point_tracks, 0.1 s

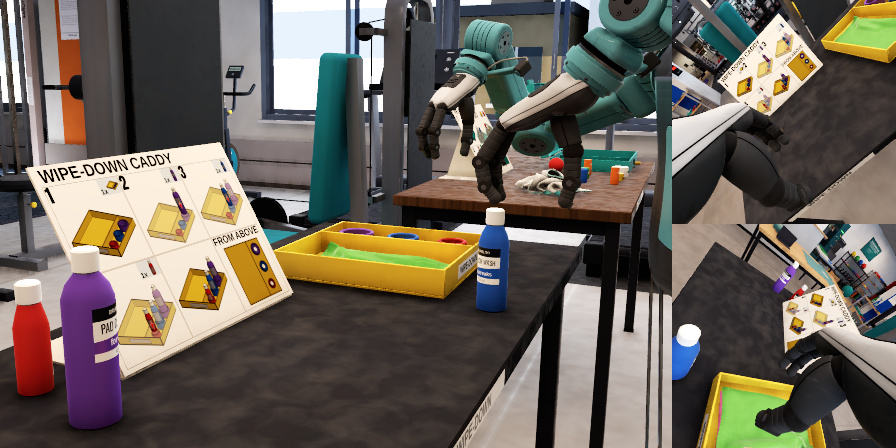R 202 -132 1313, -1 98 20, -81 11 -57, 61, tips 15 9 124, 21 84 125, 4 84 125. L 222 -35 835, 0 98 20, 89 9 -45, 61, tips 15 -9 125, 21 -84 125, 4 -85 125. Base. Camera 384, 0 -98 -20
0: (450.4, 80.6, 1.289)
1: (463.9, 147.9, 1.336)
2: (431.2, 150.2, 1.290)
3: (0.015, 0.009, 0.124)
4: (0.021, 0.084, 0.125)
5: (0.004, 0.084, 0.125)
10: (535.9, 85.2, 0.812)
11: (566.4, 195.3, 0.818)
12: (494.9, 190.0, 0.853)
13: (0.015, -0.009, 0.125)
14: (0.021, -0.084, 0.125)
15: (0.004, -0.085, 0.125)
base: (0.000, 0.000, 0.000)

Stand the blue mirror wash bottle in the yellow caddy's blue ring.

0: (463.7, 80.8, 1.253)
1: (474.6, 149.7, 1.304)
2: (446.5, 152.7, 1.249)
5: (0.005, 0.084, 0.125)
10: (535.8, 85.4, 0.812)
11: (566.3, 195.5, 0.817)
12: (494.9, 190.3, 0.853)
13: (0.015, -0.010, 0.124)
